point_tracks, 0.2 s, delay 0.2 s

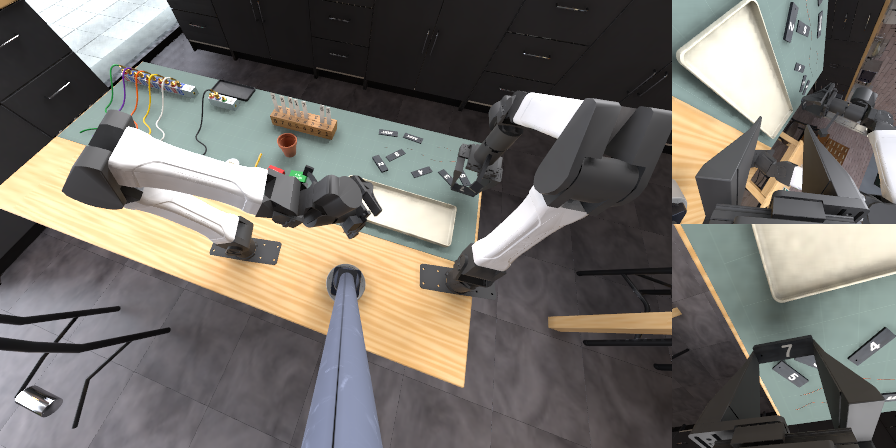R 392 -109 683, 0 42 91, -92 -35 16, 69. L 66 -79 563, 72 -12 69, 51 -58 -63, 56. Camera 622, 0 -41 -91
0: (488.0, 161.1, 0.574)
1: (478.6, 192.2, 0.676)
2: (448.9, 182.7, 0.690)
10: (325.5, 192.7, 0.481)
11: (370.3, 181.1, 0.539)
12: (352.6, 201.4, 0.587)

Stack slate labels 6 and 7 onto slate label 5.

0: (496.8, 141.4, 0.582)
1: (480.4, 179.6, 0.677)
2: (462.6, 161.1, 0.706)
10: (325.5, 192.7, 0.481)
11: (370.3, 181.0, 0.539)
12: (352.6, 201.3, 0.587)
